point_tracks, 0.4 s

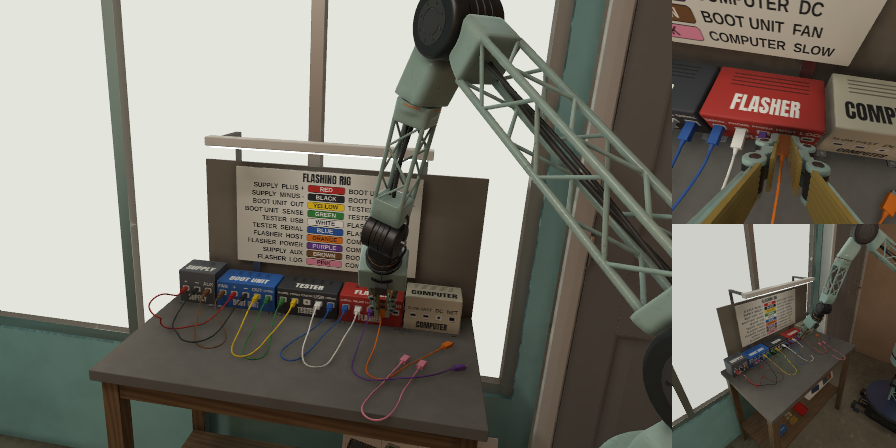R 130 236 1417, 6 63 78, 98 10 -15, 16. Camera 694, 4 -96 -28
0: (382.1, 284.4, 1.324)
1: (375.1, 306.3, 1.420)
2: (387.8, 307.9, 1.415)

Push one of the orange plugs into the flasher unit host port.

0: (381.7, 284.2, 1.325)
1: (373.2, 306.3, 1.421)
2: (389.6, 308.2, 1.414)
